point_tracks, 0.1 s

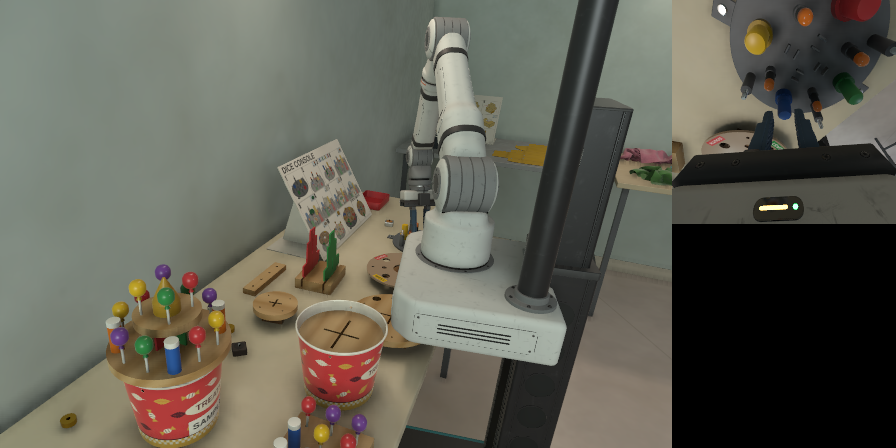R 256 18 1455, 2 99 11, 98 -4 18, 27. Base. Camera 642, 4 -92 -39
0: (418.9, 189.4, 1.442)
1: (411.7, 229.1, 1.451)
2: (426.2, 228.5, 1.459)
base: (0.000, 0.000, 0.000)

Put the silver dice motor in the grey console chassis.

0: (414.5, 180.0, 1.460)
1: (406.6, 219.0, 1.475)
2: (421.3, 218.6, 1.480)
base: (0.000, 0.000, 0.001)
